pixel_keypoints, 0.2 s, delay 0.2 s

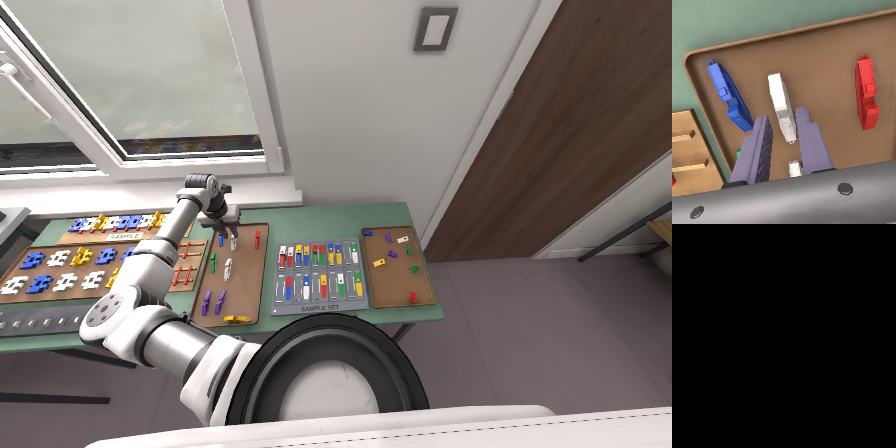R -358 35 820, -1 61 79, 99 -9 8, 23. Base. Camera 720, 0 -61 -79

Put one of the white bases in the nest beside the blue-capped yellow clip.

R384487525 B500500500
